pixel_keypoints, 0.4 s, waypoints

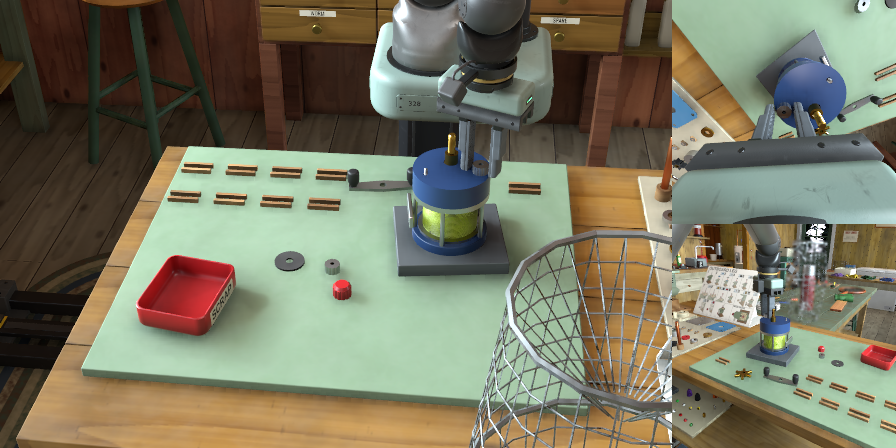R 188 -79 1276, 3 81 59, -86 -27 42, 28. Base. Camera 855, -3 -80 -59

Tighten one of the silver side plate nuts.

R648284500659401513626414487
